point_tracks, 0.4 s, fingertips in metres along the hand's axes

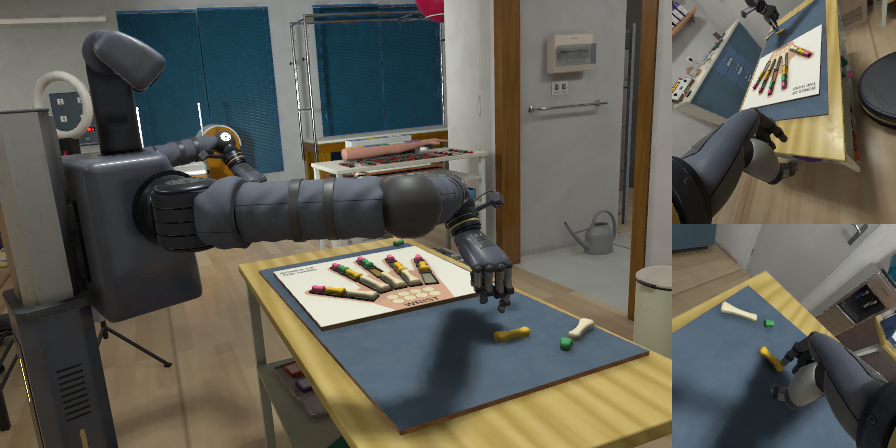R 293 145 1008, 7 97 24, 42 19 -89, 19, tips 15 23 124, 15 71 126, 6 43 74, -10 40 66, -21 39 60. L -253 -47 1615, 8 97 23, -79 -8 61, 20, tips 15 -23 125, 15 -71 126, 7 -44 74, -10 -41 66, -21 -39 60. Base. Camera 463, -8 -97 -23
0: (491.1, 238.7, 0.980)
1: (484.4, 297.1, 1.026)
2: (498.7, 303.6, 0.991)
3 thumb: (0.015, 0.023, 0.124)
4 index: (0.015, 0.071, 0.126)
5 middle: (0.006, 0.043, 0.074)
6 ring: (-0.010, 0.040, 0.066)
7 little: (-0.021, 0.039, 0.060)
10: (245.9, 167.5, 1.587)
11: (246.0, 206.8, 1.627)
12: (255.2, 207.7, 1.602)
13 thumb: (0.015, -0.023, 0.125)
14 index: (0.015, -0.071, 0.126)
15 middle: (0.007, -0.044, 0.074)
16 ring: (-0.010, -0.041, 0.066)
17 little: (-0.021, -0.039, 0.060)
base: (0.000, 0.000, 0.000)

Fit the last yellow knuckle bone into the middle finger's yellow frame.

0: (510.4, 255.6, 0.953)
1: (504.9, 314.8, 0.998)
2: (517.1, 322.7, 0.961)
4 index: (0.015, 0.071, 0.125)
5 middle: (0.006, 0.043, 0.075)
7 little: (-0.021, 0.039, 0.059)
10: (245.9, 167.6, 1.587)
11: (246.0, 207.0, 1.627)
12: (255.2, 207.8, 1.603)
13 thumb: (0.015, -0.022, 0.125)
14 index: (0.014, -0.072, 0.126)
15 middle: (0.007, -0.043, 0.073)
16 ring: (-0.010, -0.040, 0.065)
